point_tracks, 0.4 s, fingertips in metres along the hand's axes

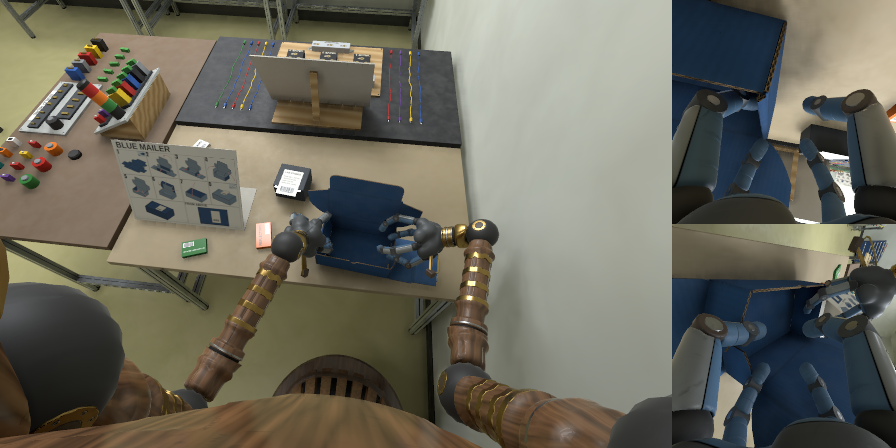R 168 60 1017, -82 12 57, -27 -94 -20, 72, tips 0 -45 178, 47 0 179, 0 47 179, -45 1 178. L -71 21 1077, 19 -13 97, -67 71 23, 74, tips 0 47 179, 52 0 180, 0 -47 179, -47 0 179. Base. Camera 1020, 0 -50 -87
0: (423.2, 238.2, 0.949)
1: (390.4, 254.6, 1.026)
2: (383.6, 228.2, 1.007)
3 thumb: (0.000, -0.045, 0.178)
4 index: (0.047, 0.000, 0.179)
5 middle: (0.000, 0.047, 0.179)
6 ring: (-0.045, 0.001, 0.178)
10: (304.3, 235.2, 0.960)
11: (305.3, 238.8, 1.088)
12: (323.3, 219.4, 1.066)
13 thumb: (0.000, 0.047, 0.179)
14 index: (0.052, 0.000, 0.180)
15 middle: (0.000, -0.047, 0.179)
16 ring: (-0.047, 0.000, 0.179)
base: (0.000, 0.000, 0.000)

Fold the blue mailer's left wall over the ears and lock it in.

0: (422.7, 240.2, 0.959)
1: (390.1, 257.5, 1.036)
2: (382.8, 228.2, 1.014)
3 thumb: (0.000, -0.056, 0.181)
6 ring: (-0.058, -0.006, 0.180)
10: (308.0, 237.1, 0.960)
11: (302.8, 236.8, 1.086)
12: (323.1, 219.3, 1.069)
13 thumb: (0.000, 0.046, 0.179)
14 index: (0.042, 0.004, 0.178)
15 middle: (0.000, -0.047, 0.178)
16 ring: (-0.047, -0.001, 0.179)
